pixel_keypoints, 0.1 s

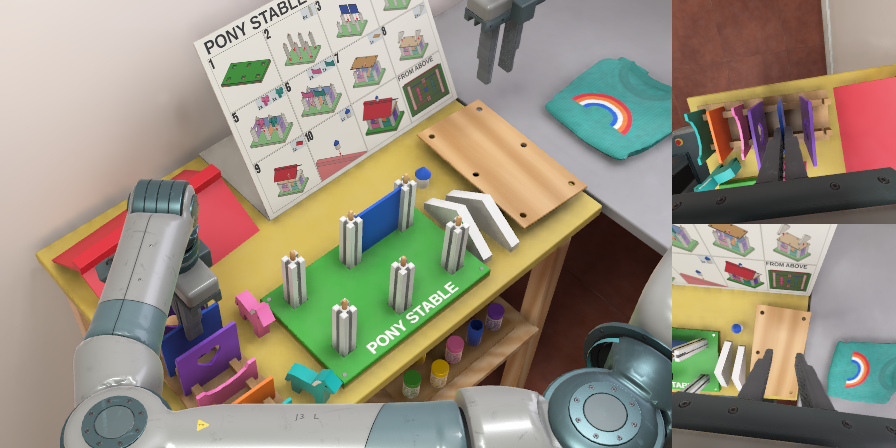R 259 -253 1485, 1 63 78, 79 -47 38, 37. L -205 145 1292, 0 63 78, -65 -59 48, 4. Base. Camera 1908, 0 -63 -78

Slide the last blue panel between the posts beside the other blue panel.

R667178500643279499671256500 L341569491349638491357651493 B500500500
